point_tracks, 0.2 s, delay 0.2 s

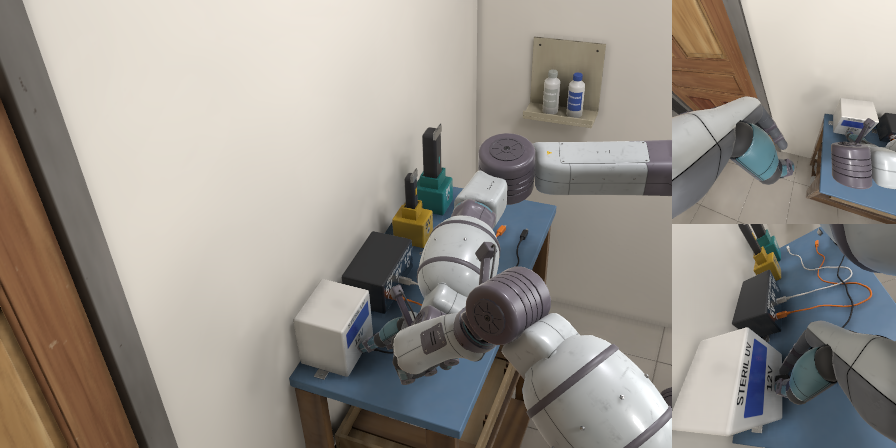R 71 244 1630, -72 40 56, 54 -18 82, 1, tips 23 43 153, 24 74 155, 9 56 79. L 147 217 1238, 19 46 87, 96 -26 -8, 10, tips 22 -37 153, 23 -79 155, 8 -55 93. Base. Camera 1233, -10 -79 -61
0: (415.9, 323.6, 1.563)
1: (367.1, 344.8, 1.622)
2: (372.5, 341.7, 1.639)
3: (0.023, 0.043, 0.153)
4: (0.024, 0.074, 0.155)
5: (0.009, 0.056, 0.079)
10: (422.7, 338.1, 1.134)
11: (439.8, 361.7, 1.237)
12: (420.9, 366.5, 1.239)
13: (0.022, -0.037, 0.153)
14: (0.023, -0.079, 0.155)
15: (0.008, -0.055, 0.093)
base: (0.000, 0.000, 0.000)

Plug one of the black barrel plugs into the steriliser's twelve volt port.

0: (423.8, 320.2, 1.547)
1: (373.3, 342.4, 1.602)
2: (380.5, 338.2, 1.626)
3: (0.023, 0.037, 0.153)
4: (0.023, 0.080, 0.155)
5: (0.009, 0.056, 0.080)
10: (422.4, 338.3, 1.134)
11: (439.6, 361.9, 1.237)
12: (420.7, 366.8, 1.239)
15: (0.008, -0.054, 0.093)
